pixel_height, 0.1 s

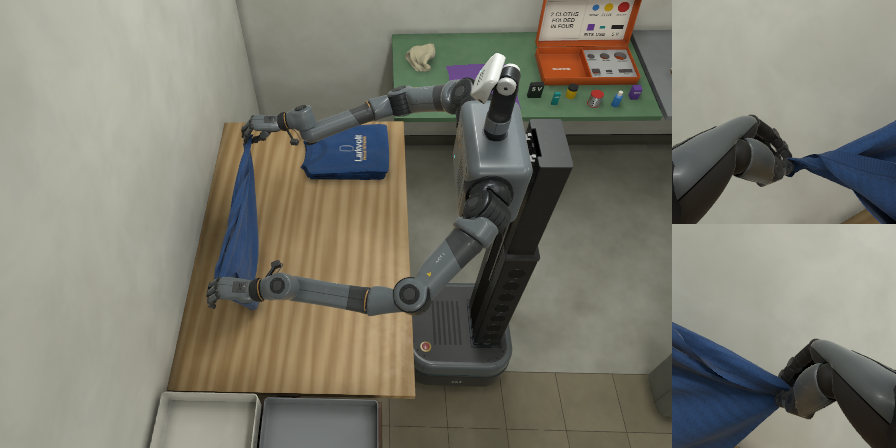R -375 1435 1397, -61 80 1, -80 -61 2, 2, tips 14 38 123, 24 56 125, 6 58 127, -13 49 121. L -406 1413 761, -60 80 2, 80 60 -2, 0, tips 19 -47 122, 25 -63 123, 6 -55 127, -13 -54 121. Base. Camera 1758, -4 81 58, 100 5 0

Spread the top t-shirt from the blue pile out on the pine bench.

R253141313500500499498t507529487i498483493m500487494r500499500 L222298335500500499500t502476487i500508497m500514493r500500500 B500500500
